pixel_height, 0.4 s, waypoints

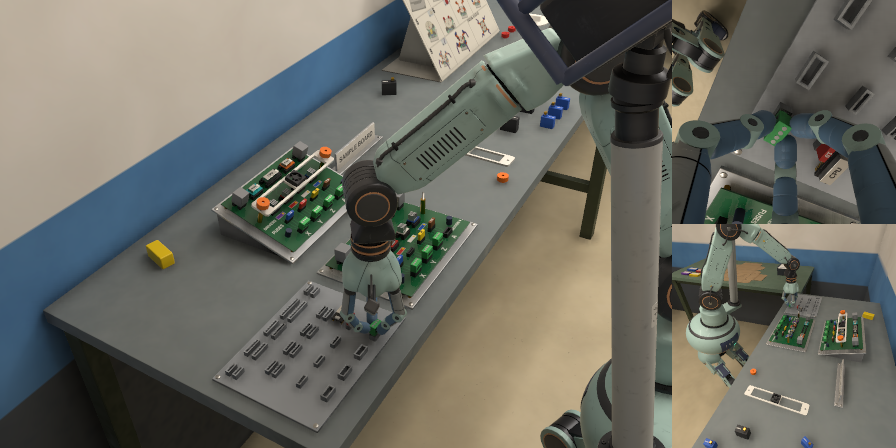R 15 793 817, 0 100 -2, -85 0 53, 11, tips 0 -16 146, 10 8 145, -9 7 144. Base. Camera 820, -3 59 81, 100 6 0

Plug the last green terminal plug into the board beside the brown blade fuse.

R372321029501500499518t500531478i467479469m532480470 B500500500
